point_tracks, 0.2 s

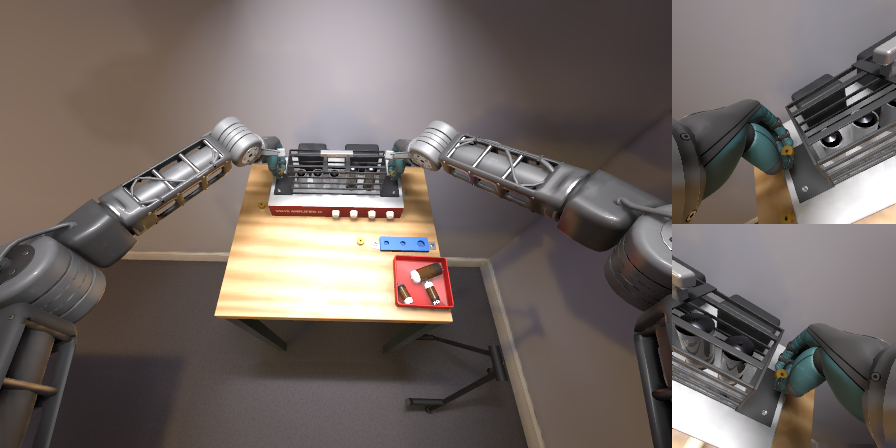R 162 -143 743, -10 51 85, 3 -86 51, 11, tips 15 33 125, 24 59 126, 6 60 125, -10 43 56. L -158 -151 746, 10 51 85, -3 86 -51, 12, tips 15 -31 124, 24 -59 126, 6 -58 125, -10 -43 56. Head 1 59. Camera 651, 0 -51 -86
0: (407.6, 137.7, 0.641)
1: (393.7, 175.8, 0.735)
2: (392.8, 167.3, 0.751)
3: (0.015, 0.033, 0.125)
4: (0.024, 0.059, 0.126)
5: (0.006, 0.060, 0.125)
6: (-0.010, 0.043, 0.056)
10: (264.3, 134.6, 0.643)
11: (277.4, 173.2, 0.738)
12: (279.0, 164.5, 0.754)
13: (0.015, -0.031, 0.124)
14: (0.024, -0.059, 0.126)
15: (0.006, -0.058, 0.125)
16: (-0.010, -0.043, 0.056)
head: (0.016, 1.031)

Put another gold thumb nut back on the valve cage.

0: (407.6, 137.9, 0.641)
1: (393.5, 174.4, 0.738)
2: (392.9, 169.0, 0.749)
3: (0.016, 0.043, 0.121)
4: (0.022, 0.053, 0.124)
5: (0.006, 0.056, 0.124)
10: (264.2, 134.8, 0.643)
11: (277.6, 171.7, 0.741)
12: (278.6, 166.3, 0.751)
13: (0.016, -0.041, 0.122)
14: (0.023, -0.053, 0.124)
15: (0.006, -0.055, 0.123)
head: (0.014, 1.029)
